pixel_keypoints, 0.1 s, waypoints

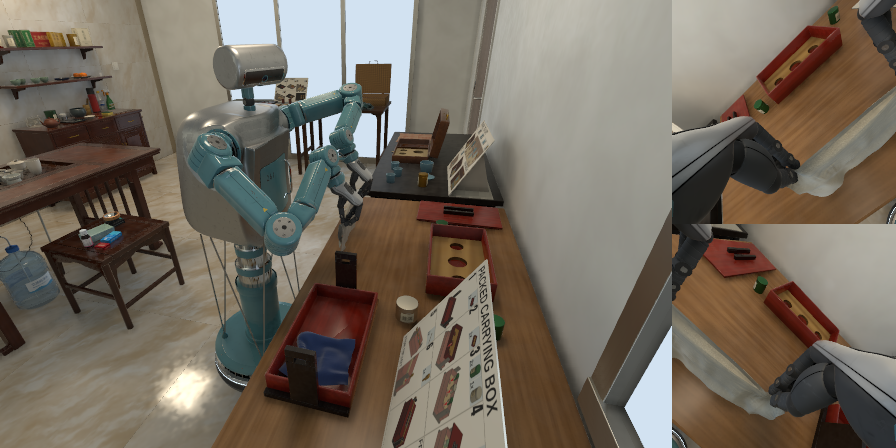R 34 -10 1126, -17 85 50, 96 26 -11, 0, tips 14 38 124, 24 45 124, 5 49 125. L 82 -105 1300, -18 85 50, -96 -27 11, 0, tips 14 -37 124, 25 -45 124, 4 -51 125. Base. Camera 664, -3 -88 -47

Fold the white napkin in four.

R524458513512505512518507512t503521492i495488494m500493496 L532424511522466511530469510t504479492i495509495m501507496 B499500500
